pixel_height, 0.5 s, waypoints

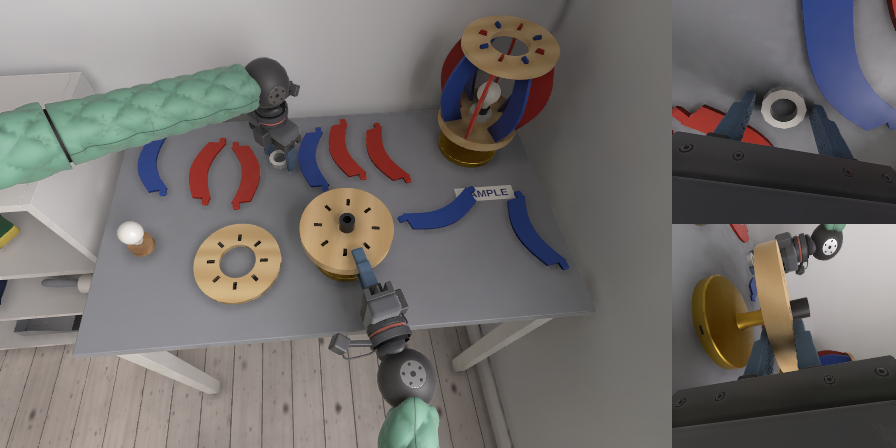R 41 610 285, -32 0 95, 0 -100 0, 22. L -130 684 580, 0 100 0, 76 0 -66, 64. Base. Camera 697, 0 86 51, 100 0 0

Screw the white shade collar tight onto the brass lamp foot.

R358259086499500499478 L279156013501500500490 B500500500
